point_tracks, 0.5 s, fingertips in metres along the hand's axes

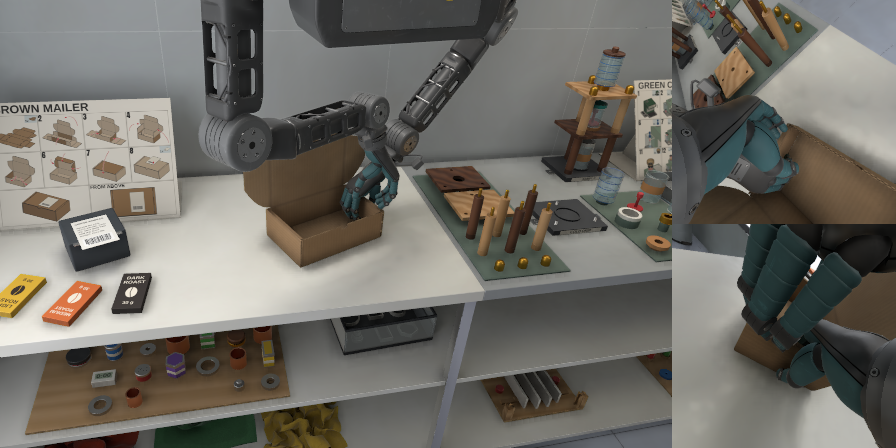R 68 -21 1392, -6 83 55, -85 25 -47, 4, tips 15 42 123, 20 60 124, 4 62 124, -12 64 120. L 79 -63 1297, -44 76 48, -89 -29 -36, 52, tips 15 -14 125, 21 -83 125, 4 -80 125, -13 -80 122. Base. Camera 762, 5 -83 -55
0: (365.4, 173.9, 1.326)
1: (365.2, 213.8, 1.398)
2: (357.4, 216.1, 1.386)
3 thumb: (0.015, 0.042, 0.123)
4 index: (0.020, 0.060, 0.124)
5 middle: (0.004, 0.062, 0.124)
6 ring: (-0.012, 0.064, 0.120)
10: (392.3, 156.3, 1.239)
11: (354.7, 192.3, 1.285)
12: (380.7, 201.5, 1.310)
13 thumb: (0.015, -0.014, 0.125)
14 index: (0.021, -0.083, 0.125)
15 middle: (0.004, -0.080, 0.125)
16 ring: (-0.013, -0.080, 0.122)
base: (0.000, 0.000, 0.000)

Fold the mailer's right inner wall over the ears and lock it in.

0: (365.4, 174.2, 1.327)
1: (364.5, 214.3, 1.397)
2: (358.1, 216.2, 1.388)
3 thumb: (0.018, 0.061, 0.114)
4 index: (0.020, 0.048, 0.119)
5 middle: (0.004, 0.057, 0.121)
6 ring: (-0.012, 0.062, 0.120)
10: (390.0, 154.5, 1.234)
11: (350.8, 189.4, 1.277)
12: (376.0, 199.6, 1.304)
14 index: (0.021, -0.080, 0.125)
